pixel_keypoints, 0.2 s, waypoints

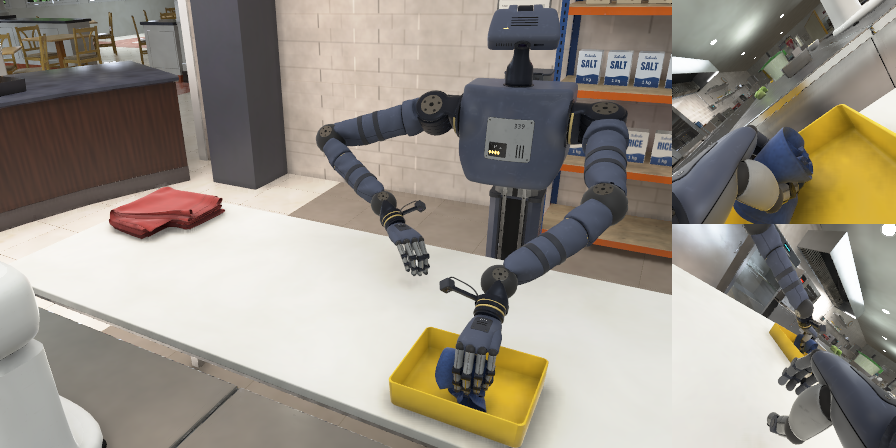R 217 121 1499, 20 98 -4, 29 -10 -95, 38, tips 15 20 124, 21 73 126, 4 73 125, -13 74 122, -28 76 109. L 242 307 1088, -16 99 5, 45 3 89, 11, tips 16 -30 125, 21 -57 126, 4 -54 126, -13 -49 122, -27 -50 109. Base. Camera 783, -4 -91 -41

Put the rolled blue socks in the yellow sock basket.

R572500500577567498585567503t500500500i500500500m500500500l500500500 L635647505627736504625740513t499497499i500502499m500501499r500501500l500500500 B500500500
